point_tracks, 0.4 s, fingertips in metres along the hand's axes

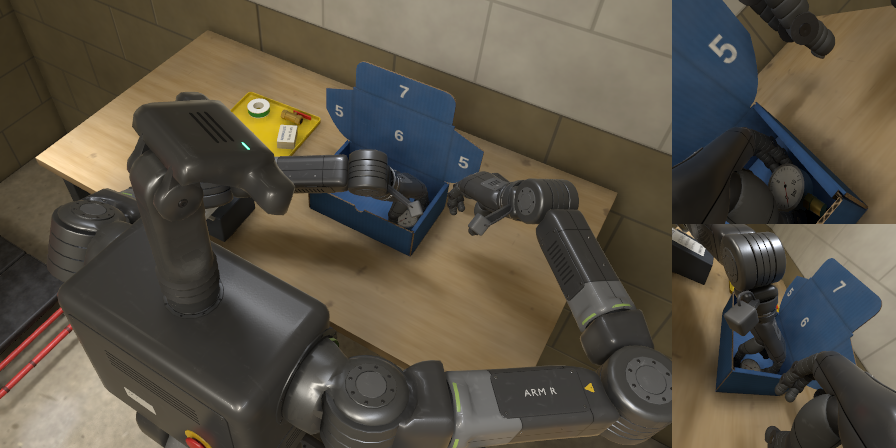R 236 -10 1147, -9 51 85, -46 -78 42, 35, tips 14 22 124, 23 72 125, 6 72 125, -10 40 66, -22 39 60. L 143 -10 1297, 0 64 77, -74 51 -43, 43, tips 15 -15 125, 24 -74 125, 6 -73 125, -10 -43 56, -22 -42 51. Base. Camera 1870, 0 -64 -77
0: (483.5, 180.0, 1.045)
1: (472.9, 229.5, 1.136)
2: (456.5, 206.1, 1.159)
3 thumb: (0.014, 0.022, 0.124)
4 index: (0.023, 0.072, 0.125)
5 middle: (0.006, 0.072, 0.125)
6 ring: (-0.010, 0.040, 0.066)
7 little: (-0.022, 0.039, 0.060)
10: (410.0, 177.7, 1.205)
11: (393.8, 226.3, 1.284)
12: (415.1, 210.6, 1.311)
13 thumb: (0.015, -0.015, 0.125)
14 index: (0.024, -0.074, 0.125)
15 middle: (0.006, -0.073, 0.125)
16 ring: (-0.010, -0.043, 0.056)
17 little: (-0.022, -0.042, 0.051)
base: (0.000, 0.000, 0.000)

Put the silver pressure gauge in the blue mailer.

0: (483.5, 180.0, 1.045)
1: (473.0, 229.5, 1.135)
2: (456.5, 206.1, 1.159)
3 thumb: (0.015, 0.022, 0.124)
4 index: (0.024, 0.072, 0.125)
5 middle: (0.006, 0.073, 0.125)
7 little: (-0.021, 0.039, 0.060)
10: (409.8, 178.1, 1.206)
11: (393.0, 227.0, 1.283)
12: (415.5, 210.4, 1.312)
13 thumb: (0.015, -0.014, 0.124)
14 index: (0.024, -0.076, 0.125)
15 middle: (0.006, -0.074, 0.125)
17 little: (-0.021, -0.041, 0.052)
